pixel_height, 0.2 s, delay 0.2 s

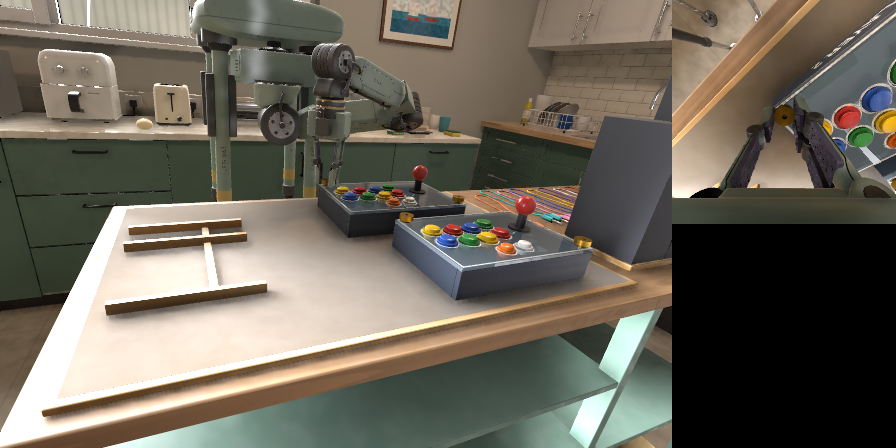R -6 218 823, 1 100 0, 95 -1 -32, 23. Base. Camera 305, 3 38 93, 100 -8 0

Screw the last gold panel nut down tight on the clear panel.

R325176087500485500510 B500500500
